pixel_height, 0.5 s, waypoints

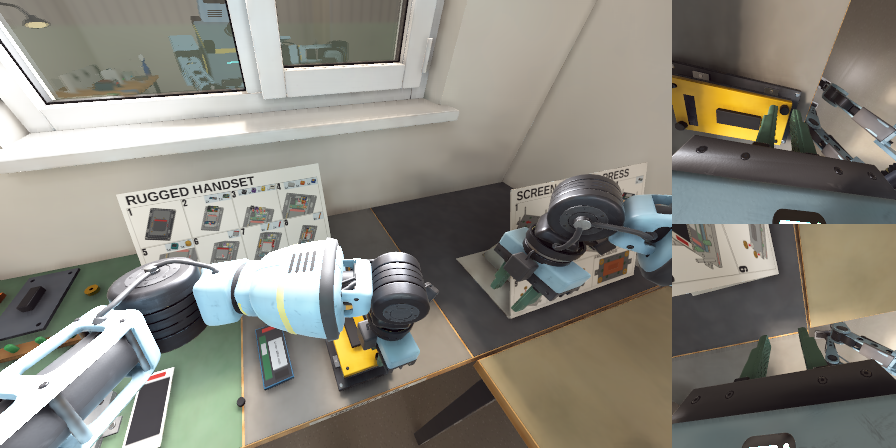R 330 401 256, 0 100 1, 30 1 -95, 40. L 82 476 179, 1 100 0, 30 -1 -95, 19. Base. Head -3 41. Camera 537, 0 66 75, 100 0 0

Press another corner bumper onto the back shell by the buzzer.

R507293136500501500500 L379351059500500501481 B500500500
